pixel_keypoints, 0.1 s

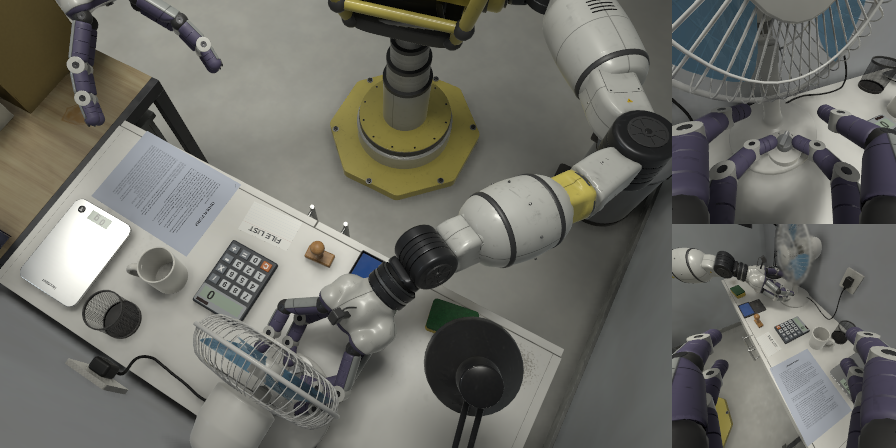R -332 -249 976, 41 87 27, -87 46 -16, 202, tips 29 -117 235, 29 116 235, -29 116 235, -29 -116 235. L -83 279 1014, -71 66 26, -56 -74 36, 109, tips 29 68 234, 29 -67 235, -29 -23 232, -29 27 233. Camera 1116, -7 -38 -92

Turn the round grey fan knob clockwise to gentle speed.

R283198500373257500260333500 L504667501440671502472766499t500500500i500500500m500507498r500493498
